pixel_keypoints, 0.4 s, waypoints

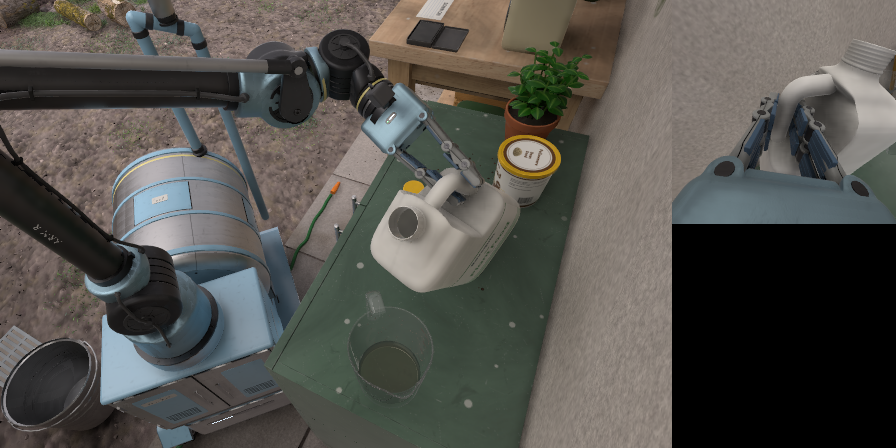R 170 -55 564, 63 74 -24, -63 67 40, 23. Camera 712, -9 -59 -80

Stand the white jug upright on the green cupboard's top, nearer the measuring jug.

R572335607624411612613422582
